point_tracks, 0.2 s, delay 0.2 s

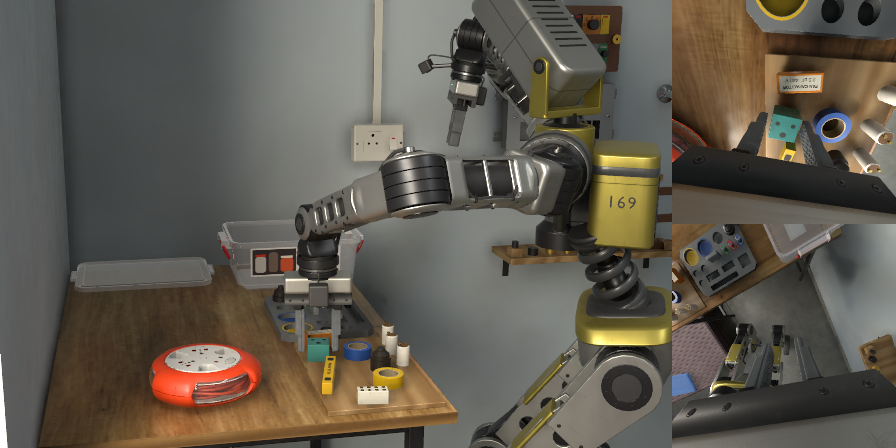R 238 -173 1952, -18 96 22, 2 -22 97, 30. L -30 200 1614, 0 97 22, 100 -1 4, 46. Base. Camera 594, 1 -97 -23
0: (464.6, 79.3, 1.926)
1: (453.5, 139.7, 1.928)
2: (451.2, 136.3, 1.977)
10: (316.9, 273.2, 1.587)
11: (336.7, 341.8, 1.615)
12: (297.5, 342.3, 1.612)
base: (0.000, 0.000, 0.000)

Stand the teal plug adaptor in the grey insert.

10: (316.9, 269.4, 1.585)
11: (332.8, 338.2, 1.613)
12: (301.3, 338.6, 1.611)
